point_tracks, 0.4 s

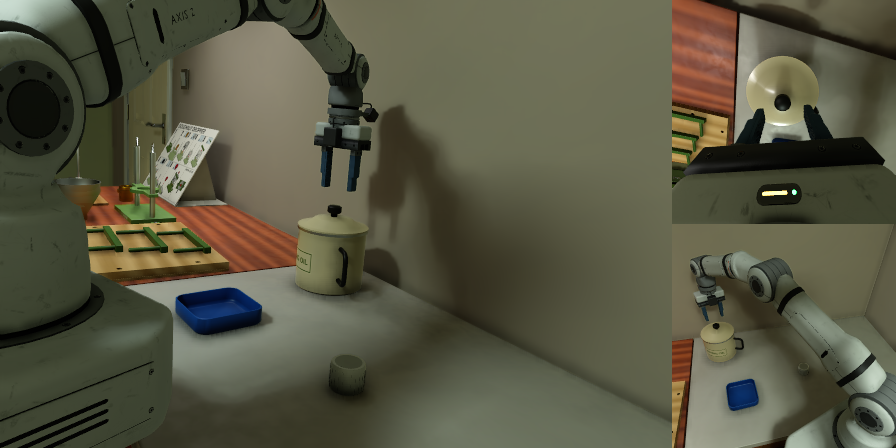R 6 -85 1062, -8 97 21, 80 19 -57, 56. Base. Camera 370, 8 -97 -22
0: (342.7, 123.6, 1.037)
1: (323.4, 179.7, 1.084)
2: (352.6, 185.0, 1.041)
base: (0.000, 0.000, 0.000)

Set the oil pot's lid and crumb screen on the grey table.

0: (339.9, 144.1, 1.047)
1: (320.9, 198.7, 1.093)
2: (349.8, 204.8, 1.050)
